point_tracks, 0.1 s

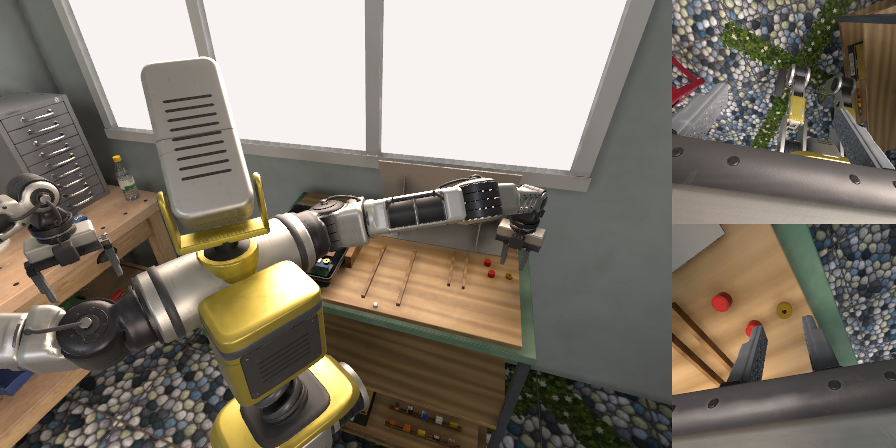R 499 109 1033, 5 83 56, 81 29 -51, 38. L -513 119 750, 5 83 56, 79 -37 48, 110. Base. Camera 768, -5 -83 -56
0: (521.4, 226.6, 0.966)
1: (500.8, 258.1, 1.048)
2: (522.5, 265.2, 1.018)
10: (57.2, 233.8, 0.683)
11: (119.1, 267.5, 0.781)
12: (48.0, 296.0, 0.719)
base: (0.000, 0.000, 0.000)

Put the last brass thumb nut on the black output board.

0: (521.4, 226.4, 0.966)
1: (501.0, 257.9, 1.048)
2: (522.7, 265.0, 1.018)
10: (57.3, 233.8, 0.683)
11: (119.2, 267.6, 0.781)
12: (47.9, 296.0, 0.719)
